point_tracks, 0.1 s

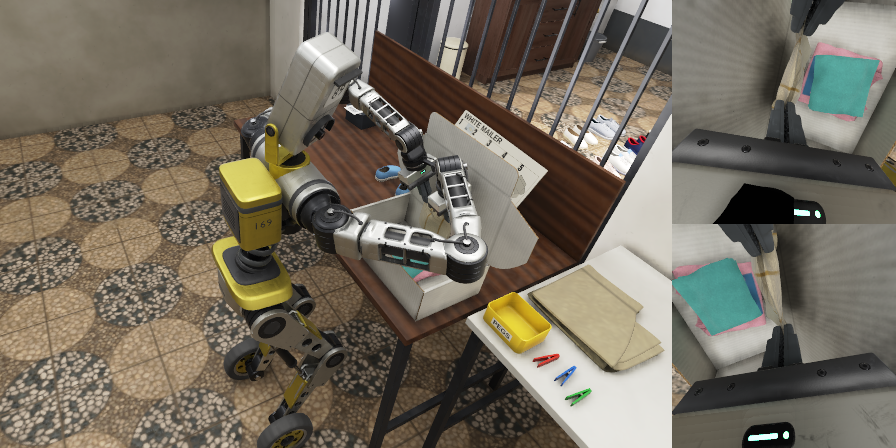R 324 -21 1361, 20 56 80, 83 -53 17, 3. L 272 -79 1425, 35 73 58, -83 54 -17, 3. Base. Camera 1824, 8 -76 -64
0: (448.5, 189.6, 1.265)
1: (445.5, 217.9, 1.359)
2: (452.0, 213.5, 1.363)
10: (416.0, 164.1, 1.355)
11: (423.2, 198.5, 1.423)
12: (429.3, 194.4, 1.427)
base: (0.000, 0.000, 0.000)

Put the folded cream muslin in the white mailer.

0: (447.7, 195.6, 1.275)
1: (445.1, 223.1, 1.370)
2: (451.2, 219.0, 1.373)
10: (415.1, 169.7, 1.368)
11: (422.3, 203.3, 1.436)
12: (428.0, 199.6, 1.440)
